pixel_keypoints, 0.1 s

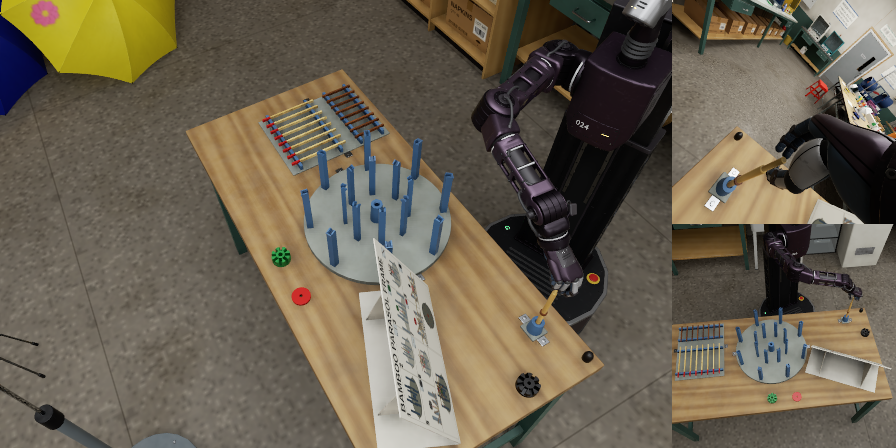R 502 132 1203, 5 59 81, 48 70 -54, 23, tips 13 22 104, 20 57 105, 5 57 105, -8 34 56, -18 32 50. Base. Camera 1310, -6 -58 -81

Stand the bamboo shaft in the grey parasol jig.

R734555523712588520723605523t500500500i500500500m500500500r500500499l500500500 B500500500
